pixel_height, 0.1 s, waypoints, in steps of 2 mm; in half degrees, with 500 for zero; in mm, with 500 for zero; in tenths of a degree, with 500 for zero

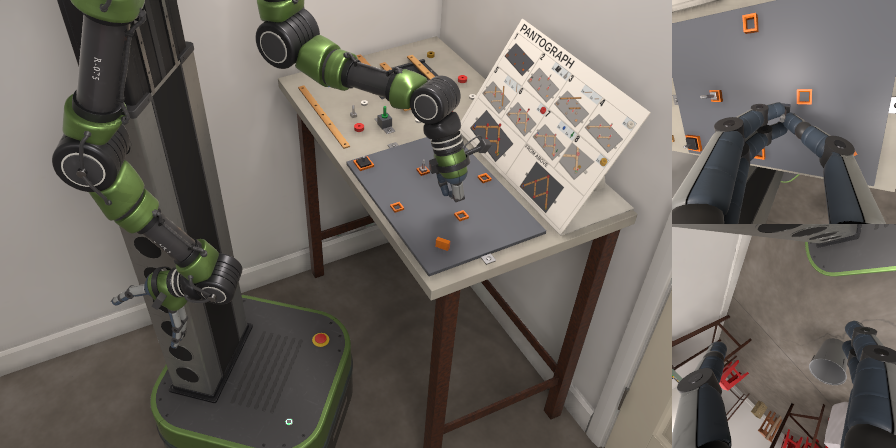R -436 1151 946, -53 85 4, 80 52 -30, 126, tips 0 -75 146, 12 74 147, -12 74 147. L 202 986 1136, 12 94 32, 29 28 -92, 0, tips 0 7 146, 12 -8 147, -12 -2 146. Base. Camera 1869, -3 69 73, 100 4 0

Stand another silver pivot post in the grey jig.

R147318359500500499500 L452199435499500500500t500496498i500505497m500502499 B500501500
